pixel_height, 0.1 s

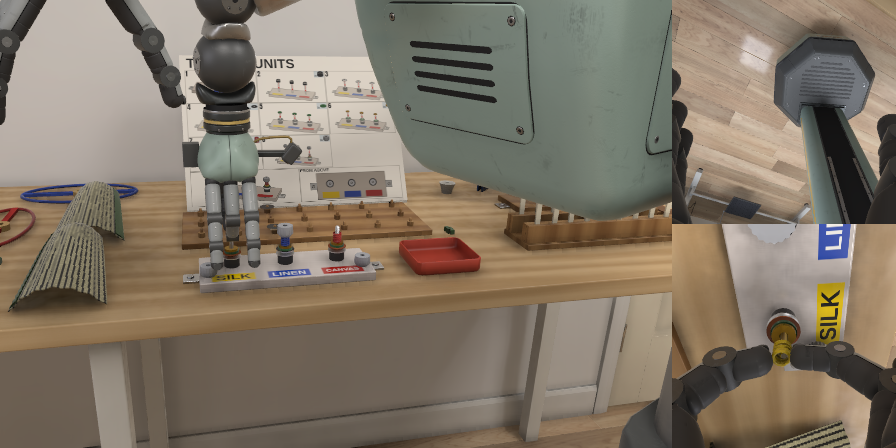R -137 298 772, 0 100 0, 23 0 -97, 10, tips 0 -16 128, 23 83 143, 0 11 130, -23 85 142. L -208 74 514, 0 100 0, 81 0 59, 126, tips 0 76 145, 23 -74 147, 0 -74 147, -23 -74 147. Base. Camera 356, 1 34 94, 100 -2 0

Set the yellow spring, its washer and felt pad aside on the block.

R229225073500500500490t500503499i500500500m500496498r500498501 L085094282500500500500 B500500500
